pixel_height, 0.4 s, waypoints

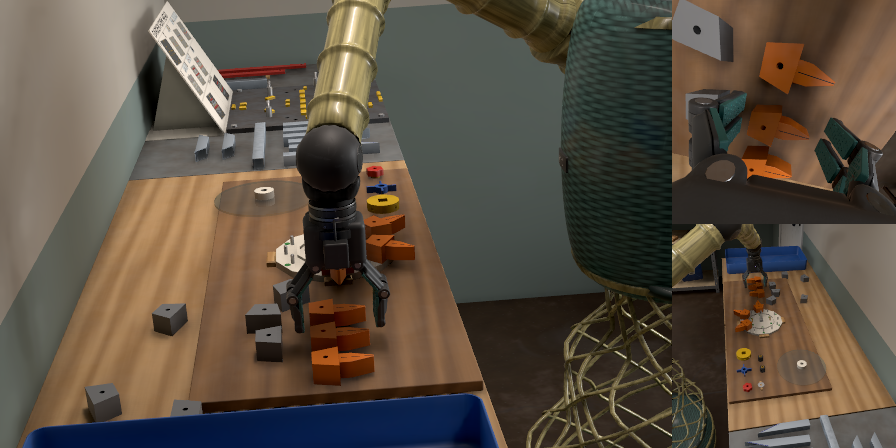R -35 647 1310, -1 100 0, 100 1 6, 97. Camera 704, -2 36 93, 100 6 0

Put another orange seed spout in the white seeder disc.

R339330037
